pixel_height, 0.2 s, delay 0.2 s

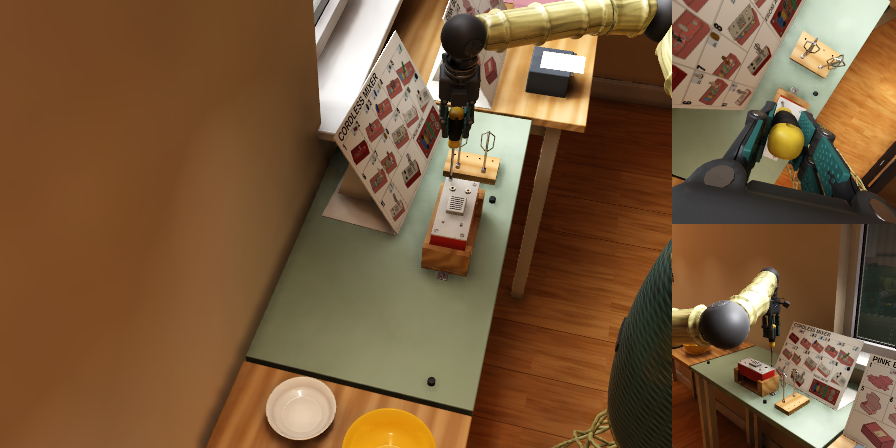R 216 1117 1292, 2 100 5, 100 -1 -10, 31. Base. Camera 1393, -3 74 67, 100 4 0

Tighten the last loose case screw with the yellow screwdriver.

R454125273501552499491 B500500500
